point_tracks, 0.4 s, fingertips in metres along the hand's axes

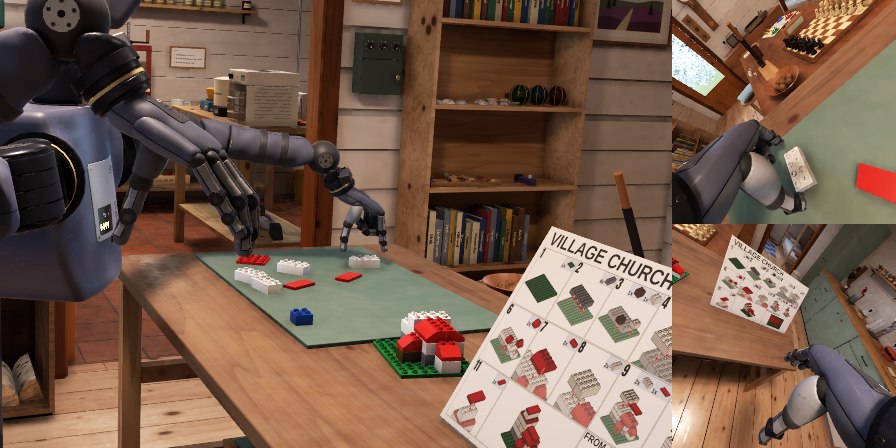R -144 12 870, -5 98 19, 100 6 -1, 96, tips 15 -12 123, 21 106 124, 4 106 125, -13 107 122, -28 104 102. L 65 49 2056, -5 98 19, -95 1 -32, 56, tips 15 3 124, 15 -92 127, 6 -44 74, -10 -40 66, -21 -39 59. Base. Camera 1295, 5 -98 -19
0: (185.4, 107.6, 0.847)
1: (121.2, 231.7, 0.871)
2: (243.7, 238.9, 0.869)
3 thumb: (0.015, -0.012, 0.123)
4 index: (0.021, 0.106, 0.124)
5 middle: (0.004, 0.106, 0.125)
6 ring: (-0.013, 0.107, 0.122)
7 little: (-0.028, 0.104, 0.102)
10: (367.6, 191.7, 2.033)
11: (348.2, 245.1, 2.043)
12: (380.3, 244.5, 2.068)
13 thumb: (0.015, 0.003, 0.124)
14 index: (0.015, -0.092, 0.127)
15 middle: (0.006, -0.044, 0.074)
16 ring: (-0.010, -0.040, 0.066)
17 little: (-0.021, -0.039, 0.059)
base: (0.000, 0.000, 0.000)

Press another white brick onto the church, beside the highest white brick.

0: (185.2, 107.5, 0.847)
1: (121.0, 231.7, 0.870)
2: (243.6, 238.9, 0.869)
10: (367.4, 194.5, 2.032)
11: (349.3, 247.9, 2.043)
12: (379.1, 247.2, 2.067)
13 thumb: (0.015, -0.003, 0.124)
14 index: (0.015, -0.097, 0.125)
